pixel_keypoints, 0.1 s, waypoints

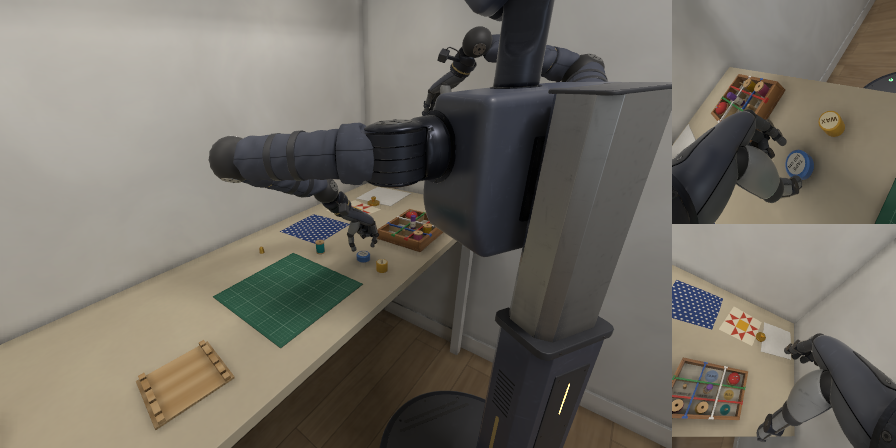R 322 -337 1012, 7 90 42, -49 -34 80, 96, tips 15 -12 123, 21 106 124, 4 106 125, -13 107 122, -28 104 102. L 86 67 1008, 6 91 42, -95 18 -26, 30, tips 15 -16 124, 15 -78 126, 6 -44 74, -10 -40 66, -22 -40 59. Base. Camera 542, -6 -91 -42

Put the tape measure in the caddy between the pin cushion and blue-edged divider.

R603277500615341501587337501t500500500 L525479501520533502532529499t499501500i499500500m500500500r500500500l500500500 B500500500
